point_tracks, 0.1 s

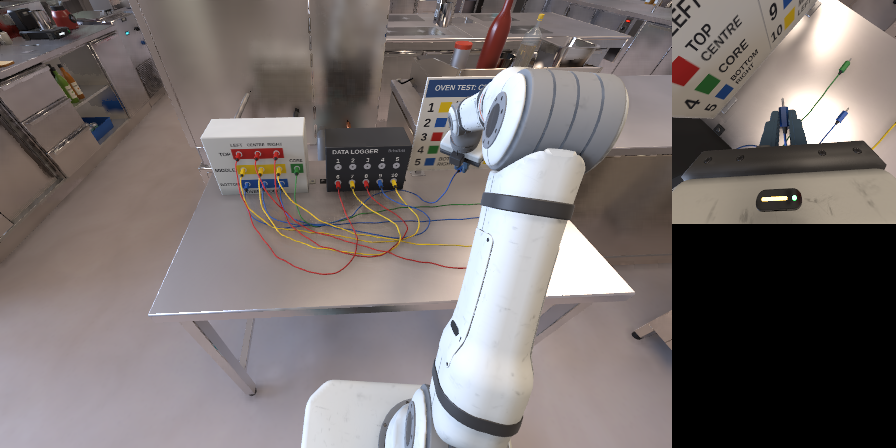R 371 -170 811, 34 32 88, 74 49 -46, 12. Base. Head 3 46. Camera 591, 0 -70 -72
0: (463.5, 142.2, 0.705)
1: (455.4, 163.5, 0.819)
2: (465.8, 167.8, 0.804)
base: (0.000, 0.000, 0.000)
head: (0.053, 0.798)

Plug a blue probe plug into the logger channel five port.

0: (454.1, 143.4, 0.689)
1: (445.4, 164.9, 0.803)
2: (452.3, 167.1, 0.796)
